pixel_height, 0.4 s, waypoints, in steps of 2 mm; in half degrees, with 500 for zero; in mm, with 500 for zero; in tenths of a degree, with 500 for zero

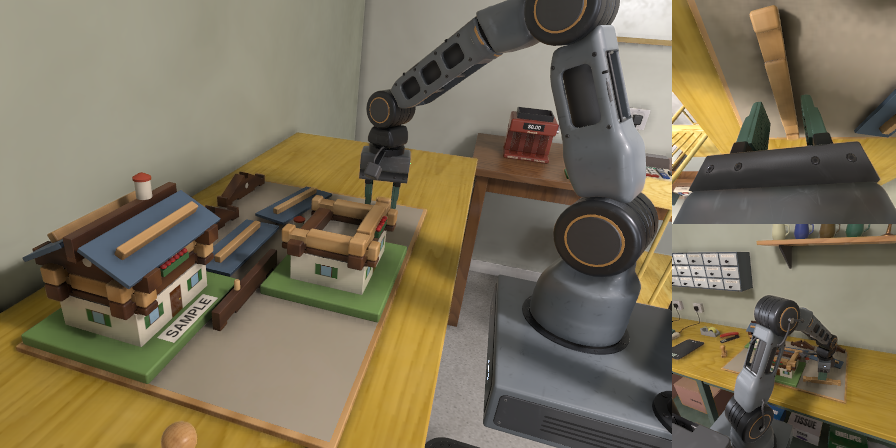R 114 375 890, 0 100 0, -99 0 14, 41. Base. Camera 1289, 2 44 90, 100 -6 0

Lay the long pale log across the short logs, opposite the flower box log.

R378216438500499500500 B500500500
